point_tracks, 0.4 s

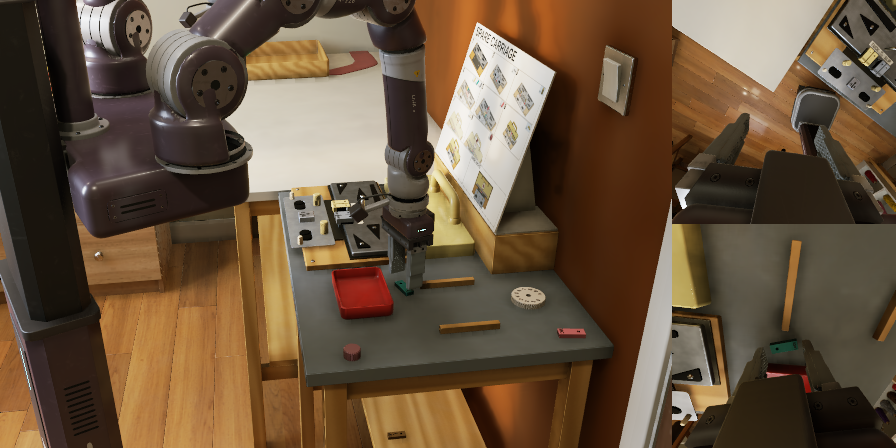R 123 87 1288, 1 89 45, 42 40 -81, 51. L -227 -313 1551, 1 90 44, 52 37 -77, 94. Base. Camera 688, -1 -90 -45
0: (406.6, 210.9, 1.234)
1: (394.6, 263.2, 1.317)
2: (414.7, 281.6, 1.259)
10: (223.8, 18.5, 1.498)
11: (239.5, 82.1, 1.507)
12: (217.7, 70.3, 1.595)
base: (0.000, 0.000, 0.000)

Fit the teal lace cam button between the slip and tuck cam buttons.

0: (406.1, 223.1, 1.244)
1: (394.4, 274.2, 1.326)
2: (414.3, 293.0, 1.268)
10: (223.7, 18.5, 1.498)
11: (239.4, 82.1, 1.507)
12: (217.7, 70.4, 1.595)
